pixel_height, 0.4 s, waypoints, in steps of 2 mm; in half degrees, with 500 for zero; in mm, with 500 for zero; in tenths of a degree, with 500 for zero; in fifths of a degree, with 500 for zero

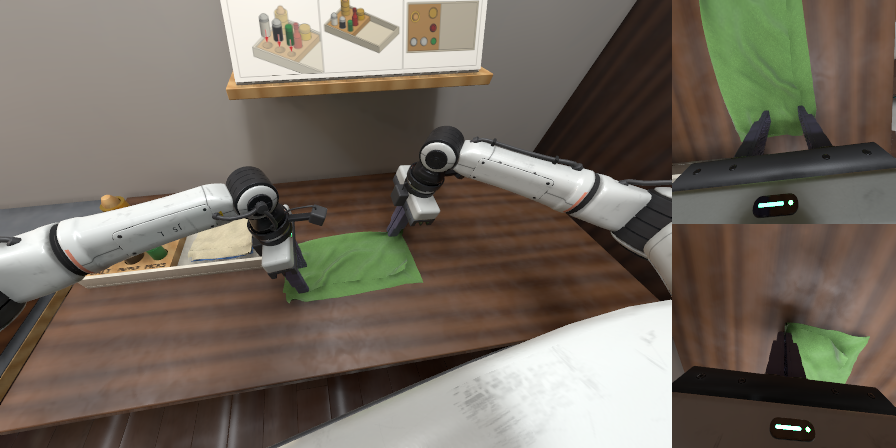R 147 482 402, -13 98 12, 15 14 -98, 2. L -78 490 275, 17 99 3, 15 1 -99, 52. Base. Head -19 49. Camera 1305, 0 75 66, 100 0 0

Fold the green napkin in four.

R392229412500500500499 L301277406499500500504 B500500500 E501500
